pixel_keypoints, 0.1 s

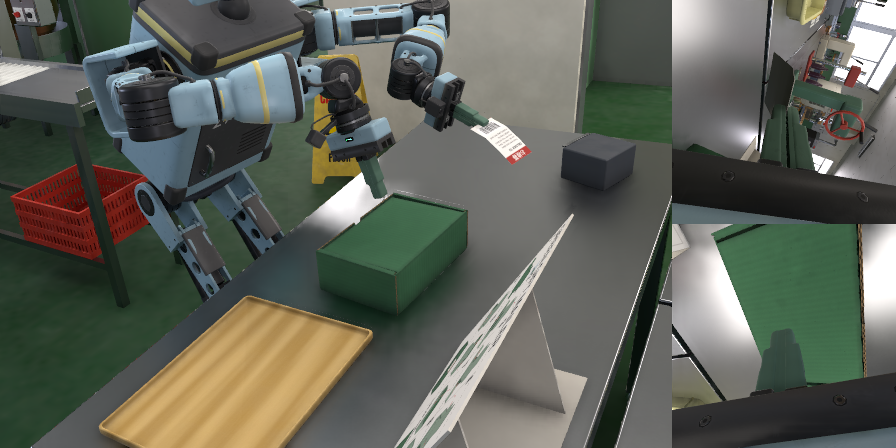R 76 -59 1229, 36 90 25, -70 9 70, 0. L 298 -207 1427, 71 53 -45, 14 -75 -65, 0. Base. Camera 710, -8 -87 -48

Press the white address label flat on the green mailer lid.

R525358496554451496545453496 L579324477627356476623372479
